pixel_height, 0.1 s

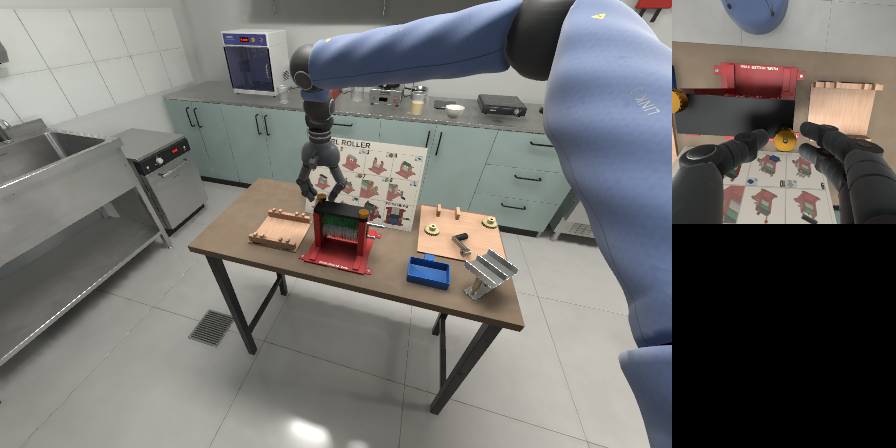R -44 456 703, 0 100 1, -96 -1 29, 39, tips 0 -31 176, 15 30 178, -15 31 178. Base. Head 2 39. Camera 649, 0 63 77, 100 0 0

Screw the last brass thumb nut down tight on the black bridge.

R321193194500451499501t500500500i500501500m500500500 B500500500
